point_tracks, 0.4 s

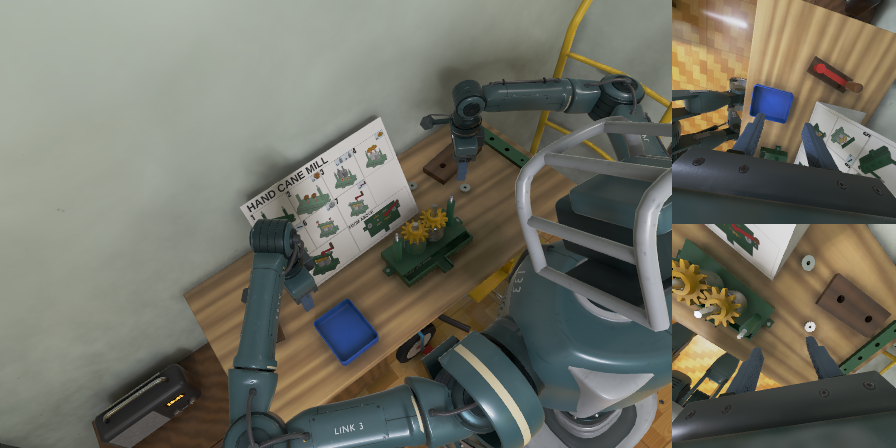R 307 -146 1107, 14 56 82, 4 -83 56, 60. L -73 140 891, 14 56 82, -60 -61 52, 52. Base. Camera 1053, -14 -56 -82
0: (463.3, 128.9, 1.009)
1: (460.4, 176.7, 1.084)
2: (456.7, 152.4, 1.129)
10: (285.0, 263.8, 0.793)
11: (288.9, 280.9, 0.909)
12: (308.8, 305.9, 0.872)
base: (0.000, 0.000, 0.000)

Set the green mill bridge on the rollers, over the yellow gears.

0: (482.1, 109.2, 1.057)
1: (473.3, 155.8, 1.136)
2: (479.1, 133.6, 1.174)
10: (285.0, 263.9, 0.793)
11: (289.0, 280.9, 0.909)
12: (308.9, 306.0, 0.872)
